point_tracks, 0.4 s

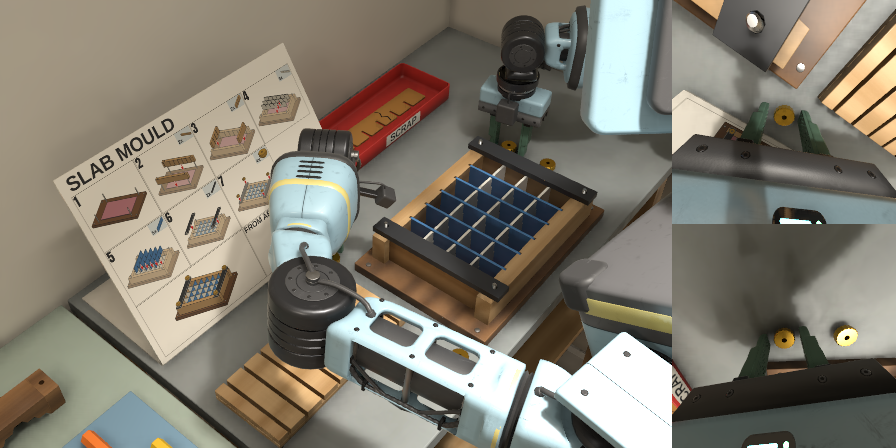R 306 -140 1497, 3 72 70, 87 33 -37, 42. L -7 51 1315, 4 71 70, -31 67 -67, 42. Base. Camera 971, -2 -71 -70
0: (515.3, 88.4, 1.414)
1: (491.0, 139.2, 1.509)
2: (523.9, 149.3, 1.486)
10: (327.2, 199.5, 1.230)
11: (324.0, 269.8, 1.294)
12: (336.6, 242.0, 1.335)
base: (0.000, 0.000, 0.000)

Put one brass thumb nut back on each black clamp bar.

0: (515.2, 88.5, 1.414)
1: (501.8, 142.7, 1.501)
2: (512.7, 146.0, 1.494)
10: (326.8, 199.5, 1.231)
11: (328.0, 260.2, 1.308)
12: (332.1, 251.2, 1.321)
